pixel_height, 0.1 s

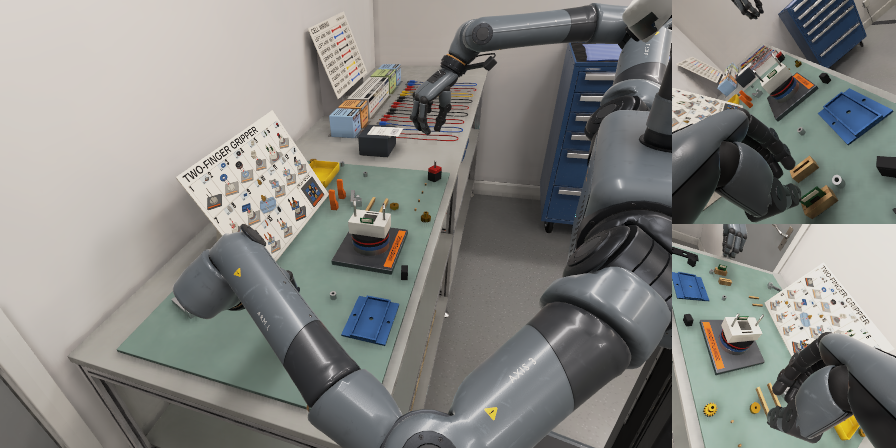R 205 407 1016, 0 100 0, -96 0 -28, 14, tips 17 32 124, 25 61 125, 6 62 125, -13 40 67. L -145 552 549, 5 99 13, -38 14 -91, 16, tips 17 -30 123, 25 -63 125, 6 -64 125, -13 -40 67. Base. Camera 660, -5 55 83, 100 9 0

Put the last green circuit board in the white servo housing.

R431126254500500500501t500500500i500500500m500500500r500500500 L283313104500501501501t500501500i500500500m500500500r500500500 B500500500
